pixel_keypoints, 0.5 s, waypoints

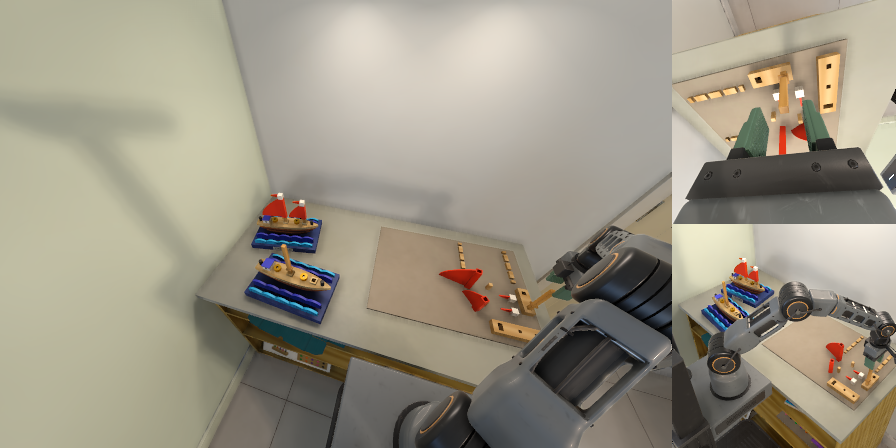R 642 181 644, 0 70 71, -31 68 -67, 44. Base. Camera 1556, 0 -70 -71

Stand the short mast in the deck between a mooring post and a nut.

R734577581703595568710622573 B500500500
